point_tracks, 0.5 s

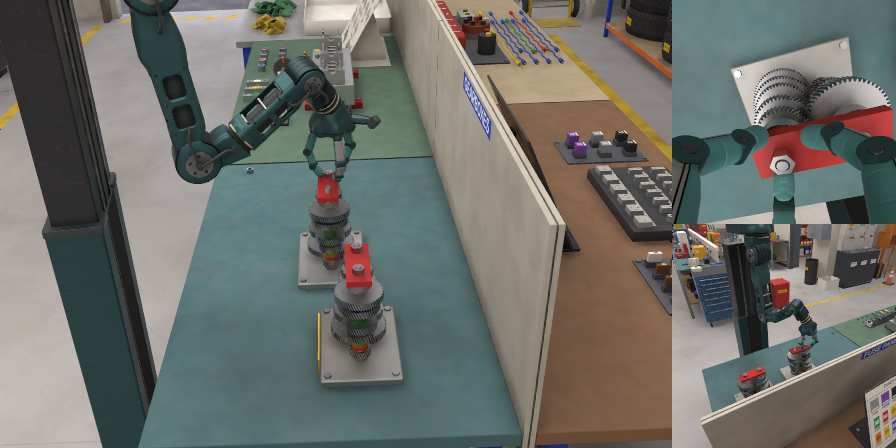R -5 -116 1585, 3 86 50, -69 38 -62, 35, tips 0 -23 152, 21 12 152, -26 15 154. Base. Camera 914, -4 -87 -50
0: (330.7, 118.3, 1.525)
1: (341.2, 165.6, 1.602)
2: (323.8, 174.1, 1.568)
3: (0.000, -0.023, 0.152)
4: (0.021, 0.012, 0.152)
5: (-0.026, 0.015, 0.154)
base: (0.000, 0.000, 0.000)

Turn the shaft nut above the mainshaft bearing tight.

0: (321.2, 115.5, 1.542)
1: (331.8, 162.6, 1.618)
2: (315.4, 170.6, 1.587)
3: (0.000, -0.023, 0.153)
4: (0.021, 0.013, 0.152)
5: (-0.022, 0.012, 0.152)
base: (0.000, 0.000, 0.001)
